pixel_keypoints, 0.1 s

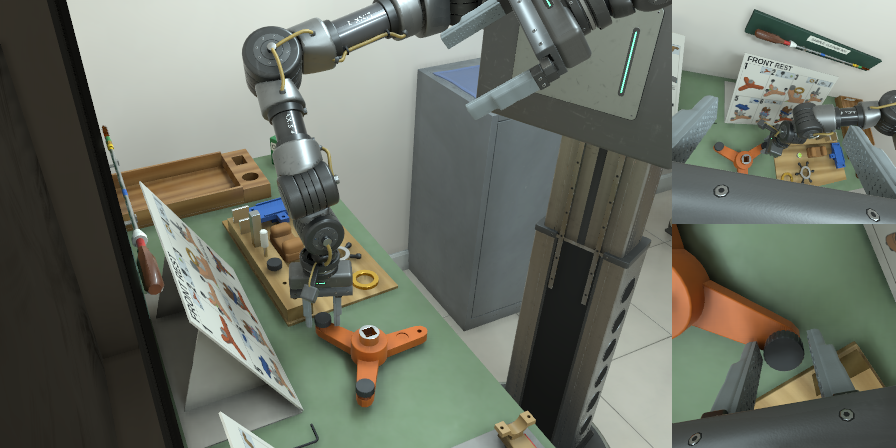R -25 177 1166, 3 83 56, -100 5 -2, 41. L 146 -173 702, -81 42 40, -13 -80 58, 110. Base. Camera 843, -2 -83 -56

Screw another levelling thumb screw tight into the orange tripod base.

R483565500496638500476641499 L729181500 B500500500
